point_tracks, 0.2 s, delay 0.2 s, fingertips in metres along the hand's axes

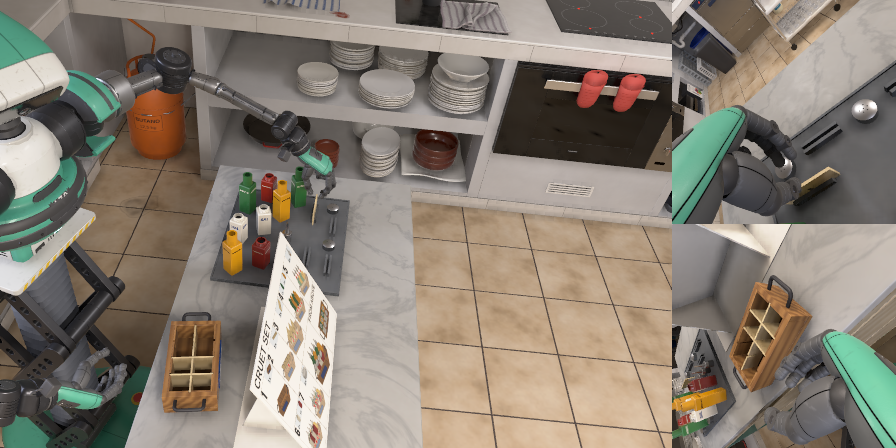R -454 280 1286, 30 -55 78, 56 76 32, 30, tips 15 24 125, 21 70 125, 4 69 125, -12 70 122, -28 72 109. L -55 -92 1804, -10 74 66, -99 -16 3, 18, tips 15 -30 124, 24 -63 125, 6 -63 125, -10 -41 66, -21 -39 59. Base. Camera 1232, 9 -75 -66
0: (74.3, 407.2, 1.192)
1: (102.4, 352.5, 1.277)
2: (119.2, 369.7, 1.294)
3 thumb: (0.015, 0.024, 0.125)
4 index: (0.021, 0.070, 0.125)
5 middle: (0.004, 0.069, 0.125)
6 ring: (-0.012, 0.070, 0.122)
7 little: (-0.028, 0.072, 0.109)
10: (319.2, 156.3, 1.725)
11: (309.1, 189.6, 1.805)
12: (322.2, 191.7, 1.804)
13 thumb: (0.015, -0.030, 0.124)
14 index: (0.024, -0.063, 0.125)
15 middle: (0.006, -0.063, 0.125)
16 ring: (-0.010, -0.041, 0.066)
17 little: (-0.021, -0.039, 0.059)
base: (0.000, 0.000, 0.000)

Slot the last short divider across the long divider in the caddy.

0: (74.3, 407.3, 1.192)
1: (102.4, 352.7, 1.277)
2: (119.2, 369.8, 1.294)
3 thumb: (0.015, 0.024, 0.124)
7 little: (-0.028, 0.071, 0.109)
10: (318.0, 165.6, 1.745)
11: (308.4, 198.3, 1.824)
12: (321.5, 200.0, 1.824)
13 thumb: (0.015, -0.031, 0.124)
